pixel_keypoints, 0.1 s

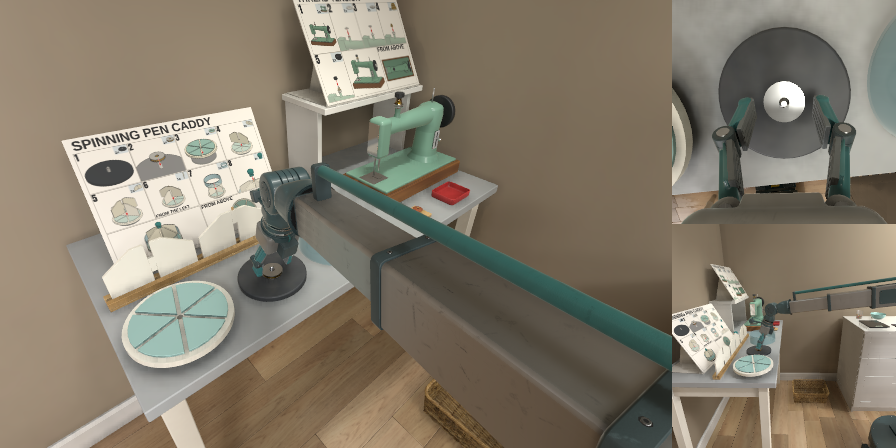R -135 82 749, -23 60 76, 80 -33 51, 56. Base. Camera 541, 2 -82 -56

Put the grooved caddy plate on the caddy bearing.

R442515409421572434452542434 B500500500
